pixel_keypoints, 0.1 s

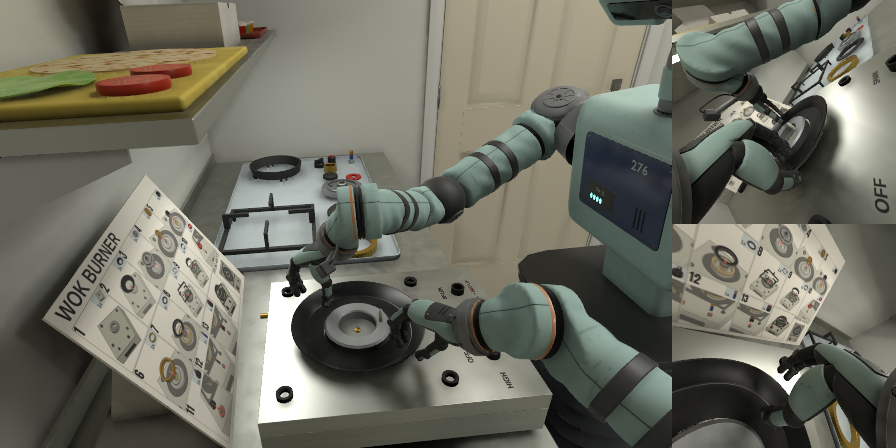R -40 120 703, 6 89 46, -77 -26 59, 45, tips 13 10 104, 20 68 105, 6 68 105. L 107 173 589, -22 74 63, 74 55 -39, 17, tips 12 -24 104, 19 -54 106, 6 -54 105. Base. Camera 537, -4 -88 -47

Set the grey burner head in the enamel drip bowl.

R469497490491602489460580493t500500500i500500500m500500500 L607581482584676485565653483t500499500i500500500m500500500 B500500500
